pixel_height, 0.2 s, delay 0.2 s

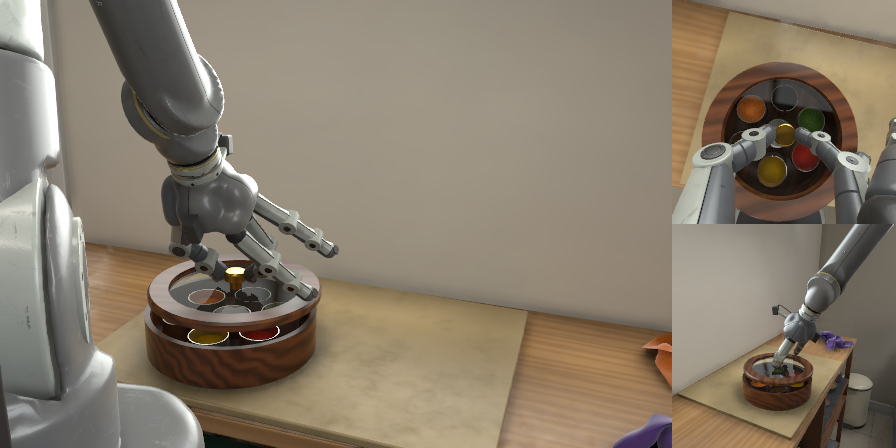R -127 368 878, 14 88 45, 98 -5 -21, 22, tips 0 -22 175, 30 126 156, 0 23 177, -30 107 171. Base. Camera 498, 1 33 95, 100 -3 0

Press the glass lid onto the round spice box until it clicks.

R227268129501499501486t500521491i500500500m500468486r500506495 B500500500
